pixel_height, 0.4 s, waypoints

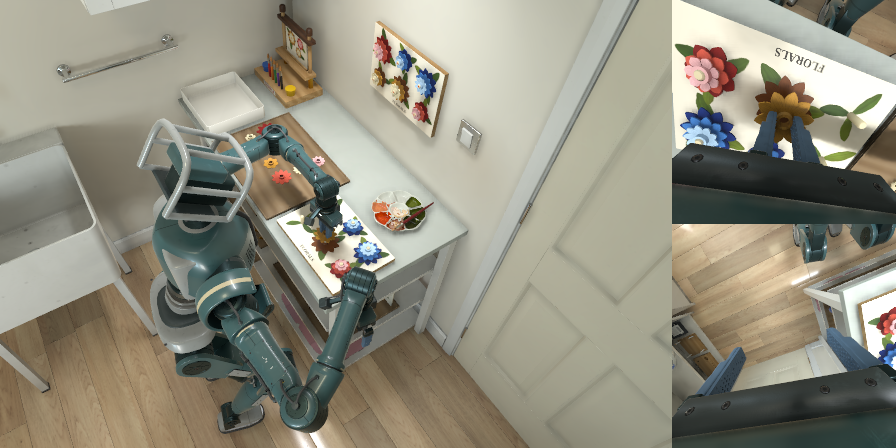R 75 1153 580, -1 100 0, -40 -1 92, 110. L -9 1252 961, -1 100 -1, -64 0 77, 21. Base. Camera 1335, 2 78 62, 100 -2 0

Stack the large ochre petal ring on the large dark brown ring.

R355322182 L325236057500500500495 B500500500
